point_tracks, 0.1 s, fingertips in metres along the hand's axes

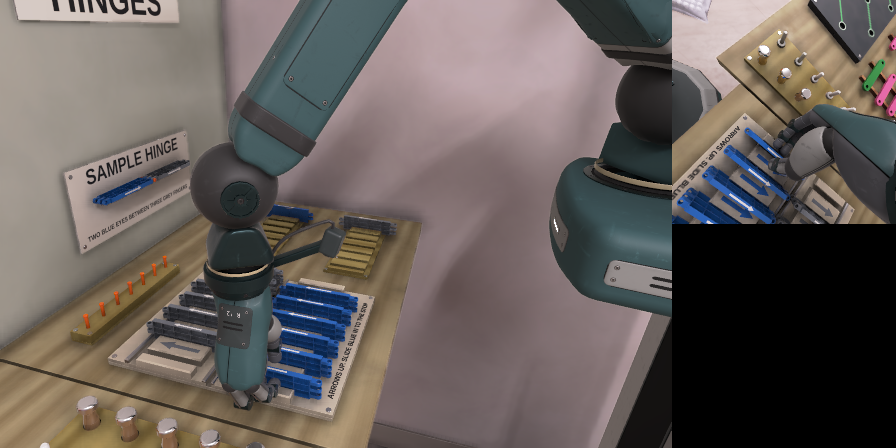R -77 168 518, 12 50 86, -24 86 -46, 15, tips 15 31 125, 24 61 125, 6 61 126. Base. Camera 414, 4 -91 -41
0: (236.6, 340.0, 0.415)
1: (273.4, 353.1, 0.526)
2: (264.2, 383.5, 0.510)
3 thumb: (0.015, 0.031, 0.125)
4 index: (0.024, 0.061, 0.125)
5 middle: (0.006, 0.061, 0.126)
base: (0.000, 0.000, 0.000)

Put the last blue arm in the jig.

0: (238.0, 337.8, 0.418)
1: (274.5, 350.8, 0.529)
2: (265.0, 381.9, 0.513)
4 index: (0.024, 0.062, 0.125)
5 middle: (0.006, 0.063, 0.125)
